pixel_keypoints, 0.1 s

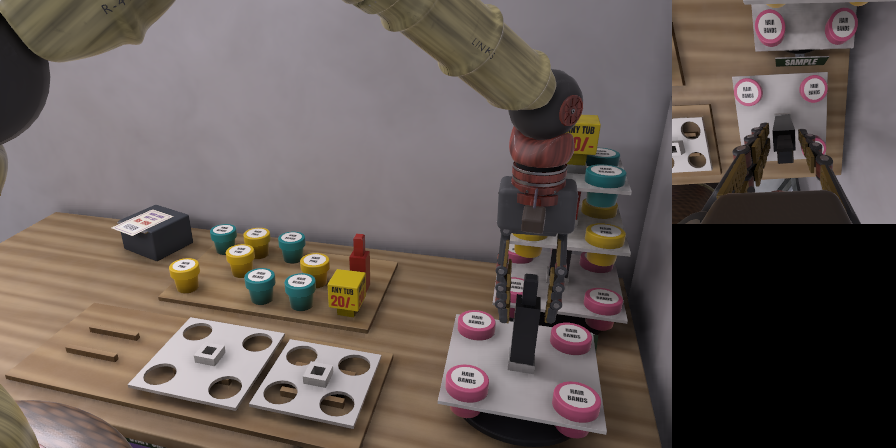R 264 111 792, 7 90 42, 95 7 -31, 46. Base. Camera 618, -4 -90 -43

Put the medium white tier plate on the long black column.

R697491496 B500500500
